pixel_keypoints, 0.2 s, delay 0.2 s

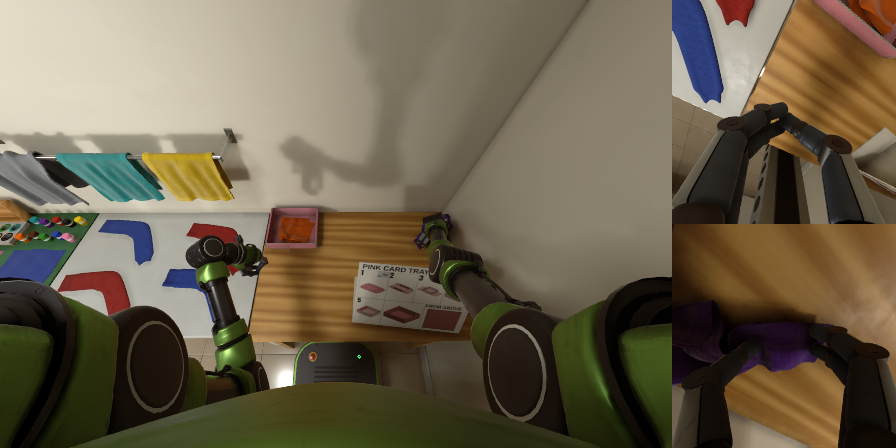R 436 73 1096, 1 53 85, -68 63 -39, 54, tips 0 -35 145, 12 35 147, -12 36 147. L -282 161 798, -2 50 87, 91 -35 23, 0, tips 0 3 144, 12 -4 146, -12 -4 146. Base. Head 0 57. Camera 981, 0 -54 -84

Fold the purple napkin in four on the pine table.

R596502503590516500583528505t500509499i500492499m500493499 L410547501423564501418567501t500499500i500501500m500500499 B500500500
